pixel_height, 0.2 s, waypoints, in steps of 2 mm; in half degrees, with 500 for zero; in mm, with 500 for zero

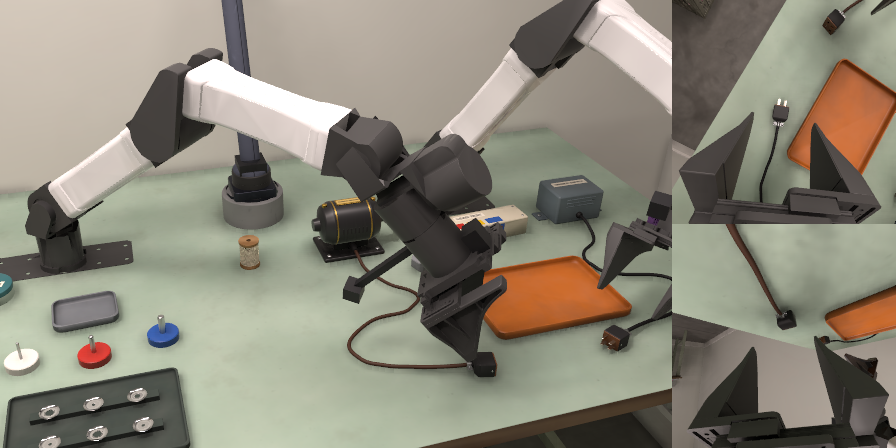R 157 543 688, 65 75 -14, 19 1 98, 75. L 368 536 753, -40 87 -29, -60 0 80, 75. Camera 1403, 0 50 87, 100 0 0

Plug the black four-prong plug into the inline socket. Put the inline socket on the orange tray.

R481352412503483500500 L619329410499500503472
